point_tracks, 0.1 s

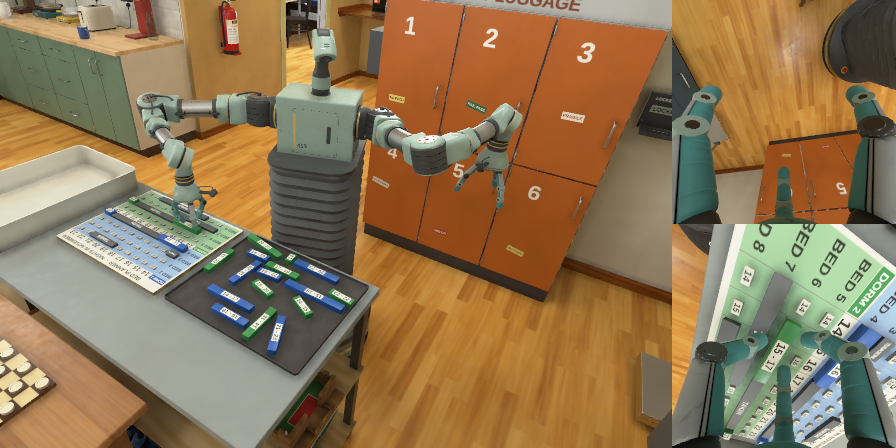R -501 -16 1463, -5 81 58, -55 46 -70, 45, tips 0 -30 147, 27 15 147, -26 15 146. L 474 -104 1349, -6 82 56, -98 -16 13, 142, tips 0 82 147, 71 -41 147, -71 -41 147. Base. Camera 904, 6 -82 -56
0: (185.7, 188.7, 1.394)
1: (198.3, 214.3, 1.486)
2: (183.7, 222.7, 1.441)
3: (0.000, -0.030, 0.147)
4: (0.027, 0.015, 0.147)
5: (-0.026, 0.015, 0.146)
10: (492.8, 156.3, 1.281)
11: (457.1, 186.8, 1.360)
12: (509.0, 194.2, 1.338)
13: (0.000, 0.082, 0.147)
14: (0.071, -0.041, 0.147)
15: (-0.071, -0.041, 0.147)
base: (0.000, 0.000, 0.000)

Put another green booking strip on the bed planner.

0: (204.7, 191.5, 1.379)
1: (216.4, 217.6, 1.469)
2: (201.6, 225.7, 1.426)
5: (-0.025, 0.015, 0.146)
10: (493.0, 156.5, 1.281)
11: (457.2, 186.9, 1.359)
12: (509.1, 194.4, 1.338)
